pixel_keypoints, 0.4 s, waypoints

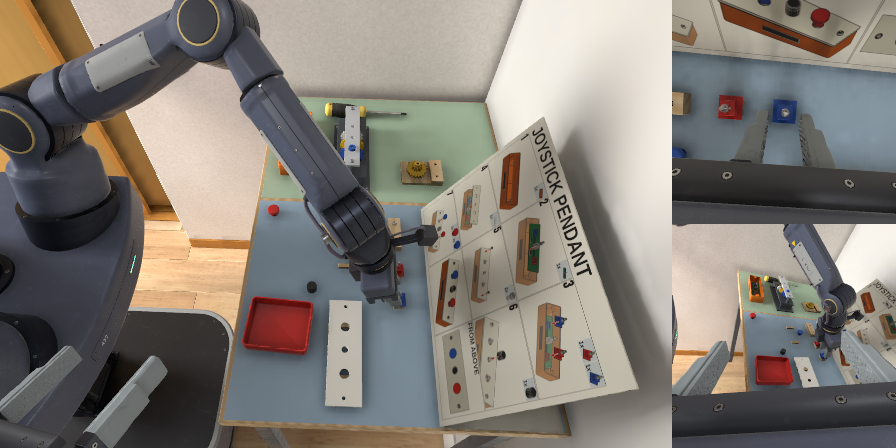R -214 133 395, 35 -54 77, 90 -5 -44, 110. L 101 116 745, 35 55 76, -4 82 -57, 30. Base. Camera 1524, 1 -57 -82

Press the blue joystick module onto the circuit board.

R145887500227703500319723500 L541556523560624520559585519 B500500500
